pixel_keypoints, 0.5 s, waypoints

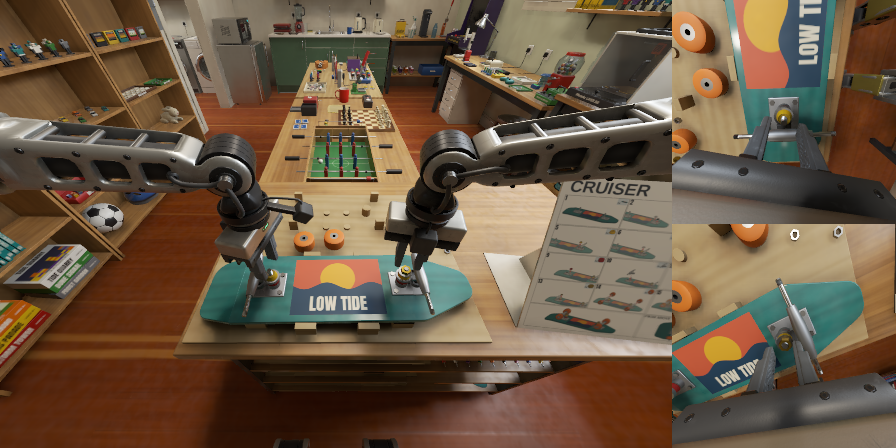R 137 70 425, 0 71 71, 98 15 -15, 25. L -131 75 423, 0 71 71, -24 69 -68, 35. Base. Head 0 45. Camera 473, 0 -71 -71

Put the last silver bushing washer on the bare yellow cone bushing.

R589484501 L406434643424513644422485624 B500500500 E499500
